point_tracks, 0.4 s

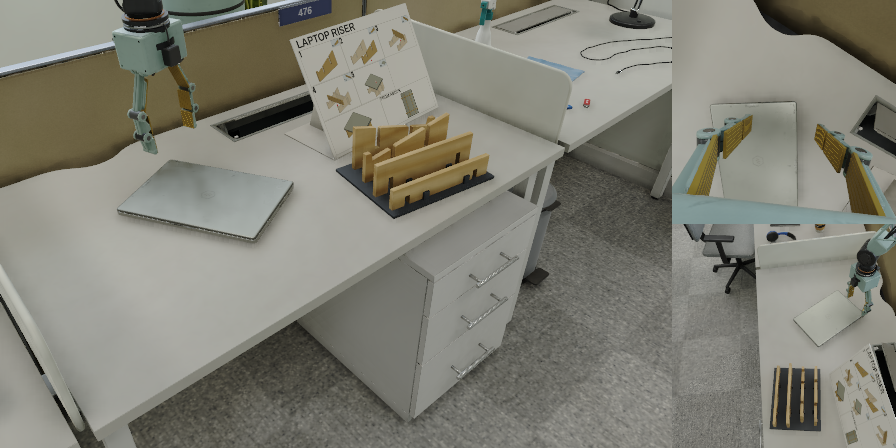R -375 -207 1264, 1 79 62, 46 -55 70, 120. Camera 718, 0 -79 -61
0: (158.2, 81.1, 1.190)
1: (147.2, 145.3, 1.215)
2: (189.0, 118.2, 1.313)

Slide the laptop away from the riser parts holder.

0: (125.0, 101.8, 1.199)
1: (117.2, 166.1, 1.219)
2: (154.5, 136.9, 1.324)
